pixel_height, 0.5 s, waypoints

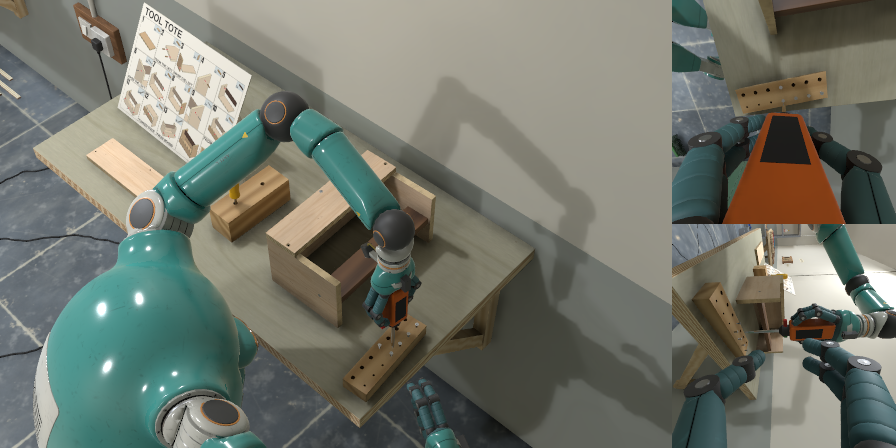R 108 1450 835, -32 -2 95, -1 -100 -2, 41, tips 0 -30 145, 12 28 147, -12 28 147. L 68 1414 1004, 1 100 -1, 80 0 60, 35, tips 0 26 145, 12 -26 146, -12 -26 146. Base. Camera 1605, -2 76 65, 100 3 0

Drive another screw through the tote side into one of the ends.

R417395156500500500501t500500501i500500500m500500500 L391314176500500500485t500464483i500528490m500530489 B500500500
